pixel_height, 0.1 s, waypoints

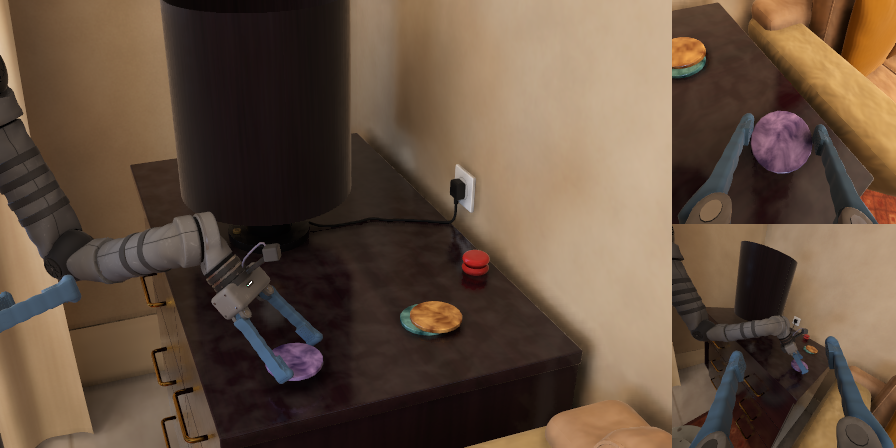R -389 566 889, 51 9 85, 79 -43 -43, 124. L -73 815 1101, 64 71 -29, -41 0 -91, 93. Camera 866, -1 46 89, 100 1 0

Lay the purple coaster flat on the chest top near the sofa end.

R035297299 L274367039500504501490
